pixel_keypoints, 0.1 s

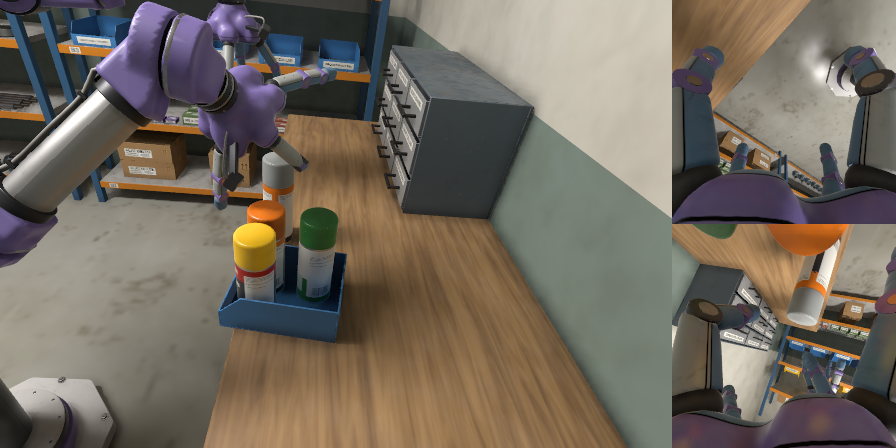R -102 -143 656, 28 15 95, -70 -65 31, 95, tips 0 -57 179, 146 0 158, 0 57 179, -146 0 158. L -241 -324 891, -10 81 58, 6 59 -81, 195, tips 0 110 179, 110 0 179, 0 -110 179, -110 0 179. Camera 1387, 10 -81 -58

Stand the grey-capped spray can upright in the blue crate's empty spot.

R408318569464399536424354560t500501499i500500501m500500500r500500501 L397216500392320500406280500
